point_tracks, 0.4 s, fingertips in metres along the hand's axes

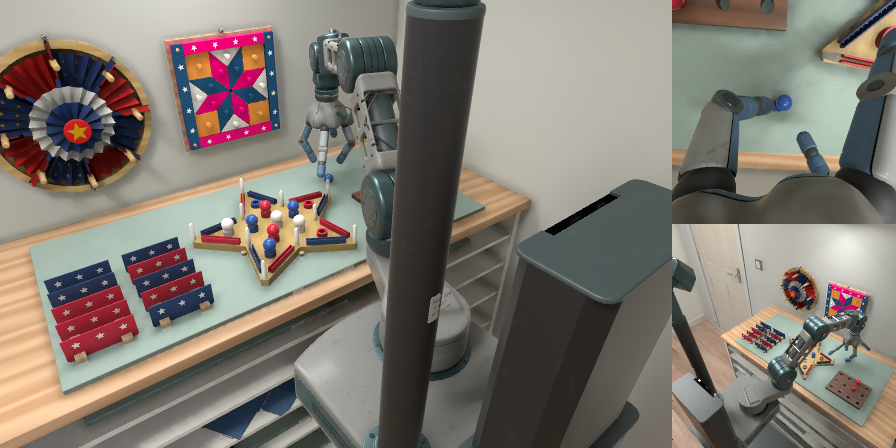R -21 -179 1264, 1 84 55, -99 -6 11, 51, tips 0 -31 158, 124 0 138, 0 39 158, -124 0 138. Base. Camera 630, -1 -84 -55
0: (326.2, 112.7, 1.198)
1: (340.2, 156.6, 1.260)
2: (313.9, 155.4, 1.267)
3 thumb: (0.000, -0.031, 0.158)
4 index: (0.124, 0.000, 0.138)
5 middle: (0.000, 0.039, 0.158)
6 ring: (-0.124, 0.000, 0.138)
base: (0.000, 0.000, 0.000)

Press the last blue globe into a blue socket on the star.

0: (326.8, 116.4, 1.203)
1: (336.5, 160.0, 1.265)
2: (318.7, 158.6, 1.272)
3 thumb: (0.000, -0.026, 0.157)
4 index: (0.124, 0.000, 0.137)
5 middle: (0.000, 0.027, 0.156)
6 ring: (-0.124, 0.000, 0.139)
